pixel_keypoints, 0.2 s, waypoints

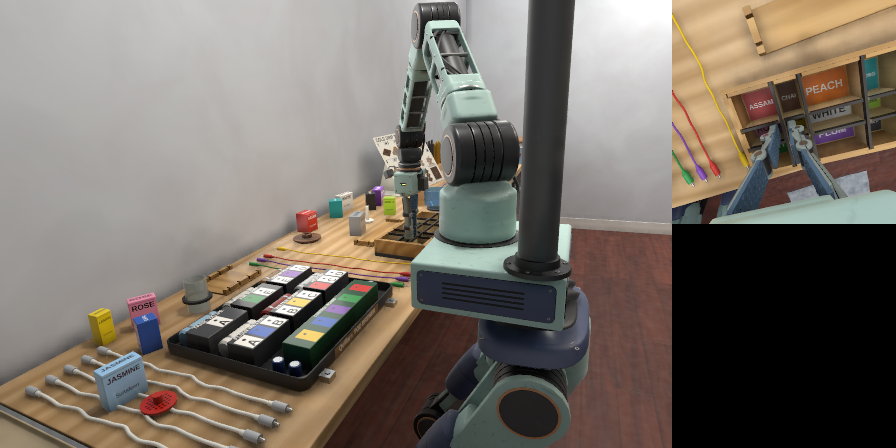R 224 21 1350, 7 96 28, 54 -27 80, 16. Base. Camera 1235, -7 -96 -28

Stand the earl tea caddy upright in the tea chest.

R571434489566498477577488501 B500500500
